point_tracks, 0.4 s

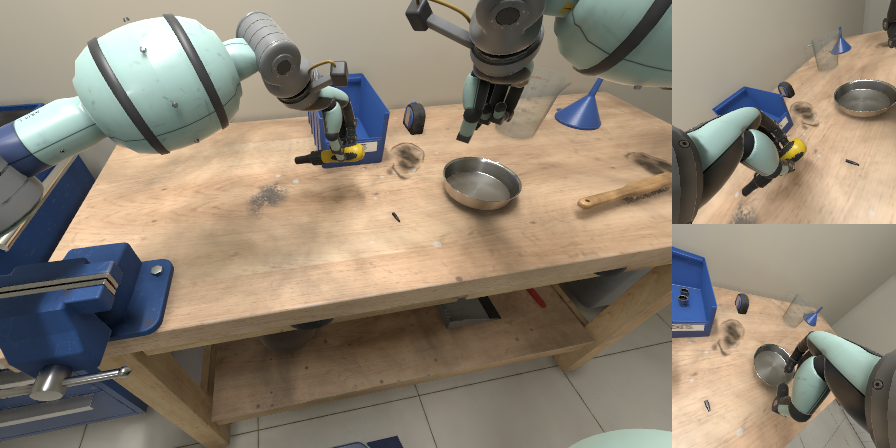R 198 -129 459, 0 71 70, 61 -56 56, 9, tips 18 30 106, 18 64 108, 6 43 74, -10 40 66. L 11 -128 549, 20 73 65, -34 68 -65, 19, tips 17 -36 125, 23 -72 126, 4 -69 128, -11 -67 121. Camera 1296, 0 -71 -70
0: (501.2, 44.3, 0.375)
1: (466.7, 139.3, 0.451)
2: (473.8, 131.5, 0.467)
3: (0.018, 0.030, 0.106)
4: (0.018, 0.064, 0.108)
5: (0.006, 0.043, 0.074)
6: (-0.010, 0.040, 0.066)
10: (326.1, 79.3, 0.471)
11: (337.6, 155.8, 0.536)
12: (344.9, 144.0, 0.562)
13: (0.017, -0.036, 0.125)
14: (0.023, -0.072, 0.126)
15: (0.004, -0.069, 0.128)
16: (-0.011, -0.067, 0.121)

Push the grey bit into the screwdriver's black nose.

0: (470.7, 70.1, 0.395)
1: (441.5, 156.3, 0.473)
2: (451.9, 149.2, 0.487)
4: (0.017, 0.064, 0.108)
6: (-0.010, 0.040, 0.065)
10: (275.1, 59.0, 0.465)
11: (315.4, 130.0, 0.527)
12: (316.2, 123.6, 0.545)
13: (0.017, -0.064, 0.114)
14: (0.021, -0.056, 0.122)
15: (0.005, -0.058, 0.124)
16: (-0.012, -0.065, 0.122)
